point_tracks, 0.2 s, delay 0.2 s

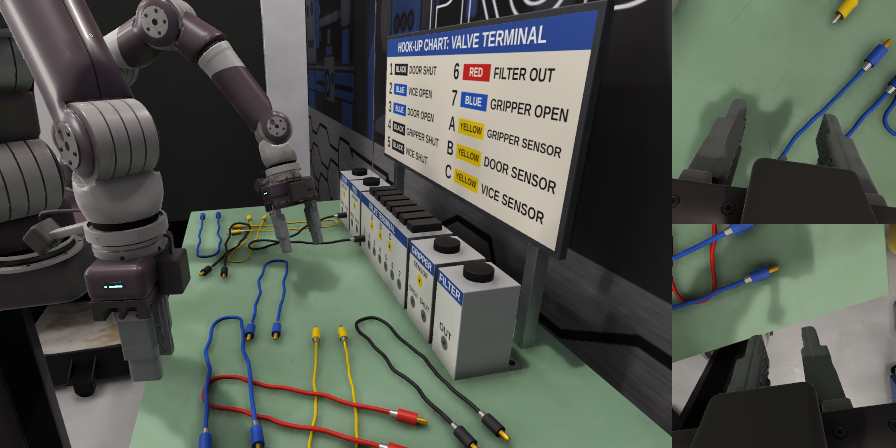R -190 137 450, 1 94 35, 7 35 -93, 30. L -67 35 849, 24 97 4, -82 23 -52, 60. Base. Camera 448, -1 -94 -35
0: (131.2, 248.9, 0.407)
1: (159.3, 340.1, 0.473)
2: (143.6, 370.6, 0.426)
10: (285.6, 181.5, 0.845)
11: (282.9, 246.2, 0.829)
12: (318.0, 236.0, 0.870)
base: (0.000, 0.000, 0.000)

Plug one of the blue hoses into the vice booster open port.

0: (131.1, 248.9, 0.407)
1: (159.2, 340.2, 0.473)
2: (143.5, 370.7, 0.426)
10: (274.3, 206.6, 0.793)
11: (256.5, 273.8, 0.786)
12: (300.4, 270.3, 0.795)
